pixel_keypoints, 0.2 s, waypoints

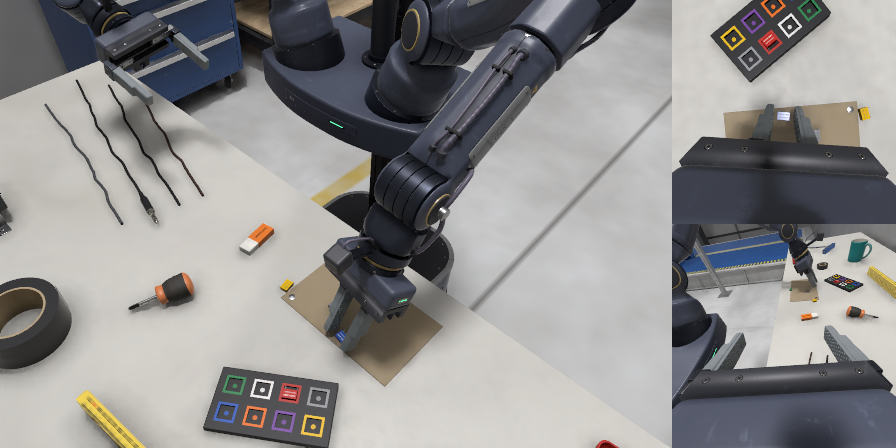R -264 -238 852, 75 65 -13, -61 62 -50, 110. L 7 145 698, -36 81 46, -59 -58 56, 27. Camera 1486, 0 -69 -72

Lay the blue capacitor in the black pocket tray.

R288216500368254500308311500 L540555500497646495512673505
